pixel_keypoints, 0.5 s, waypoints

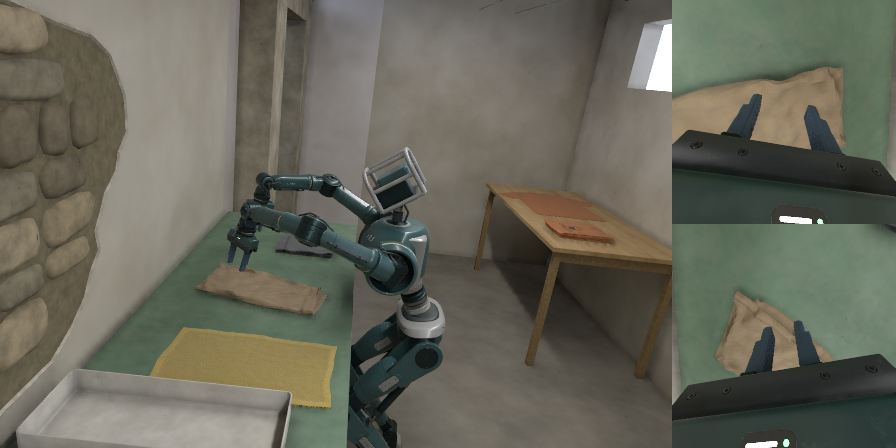R -337 18 2058, -24 92 31, 83 2 56, 26. L -359 143 1774, -31 90 30, -75 -43 51, 56. Base. Camera 866, 10 -95 -31

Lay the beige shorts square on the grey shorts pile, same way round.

R425465500 L409513500394550500407565500 B477508499
